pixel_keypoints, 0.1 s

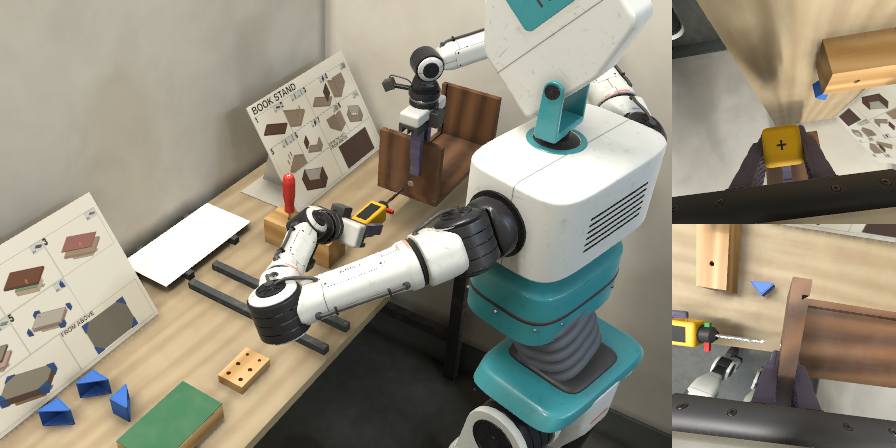R 191 -131 1776, -1 81 59, 57 -48 67, 16. L 69 3 1682, 48 -2 87, -83 -33 45, 42. Base. Camera 1947, 0 -81 -59

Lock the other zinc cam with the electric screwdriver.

R584345496579416502584410496 L504502499520494498541506501 B500500500
